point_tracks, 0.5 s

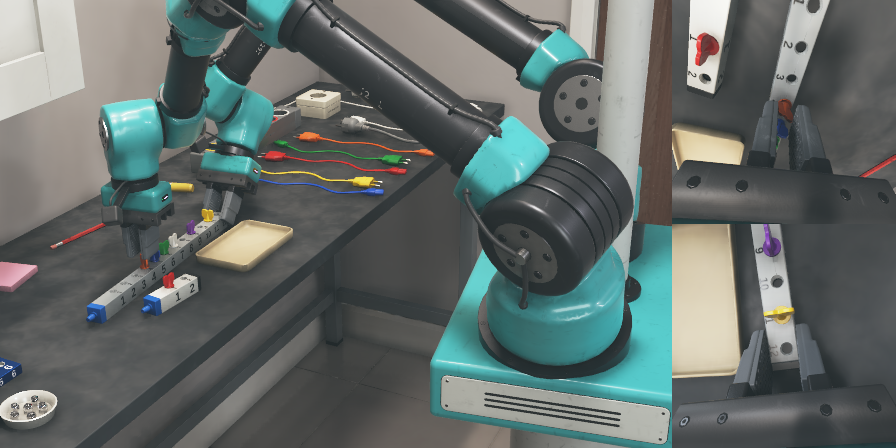R -203 -16 1777, -22 95 -21, -92 -13 38, 25. L -297 35 1573, 3 92 40, -94 -11 33, 15. Camera 714, -3 -92 -40
0: (234.8, 148.9, 1.803)
1: (229.2, 215.3, 1.769)
2: (206.6, 212.0, 1.786)
10: (133.2, 172.6, 1.525)
11: (131.7, 244.4, 1.579)
12: (151.4, 247.1, 1.568)

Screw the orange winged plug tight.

0: (234.9, 149.8, 1.804)
1: (222.9, 215.1, 1.774)
2: (212.8, 213.6, 1.781)
10: (133.4, 176.4, 1.527)
11: (130.4, 250.7, 1.571)
12: (153.1, 247.8, 1.579)
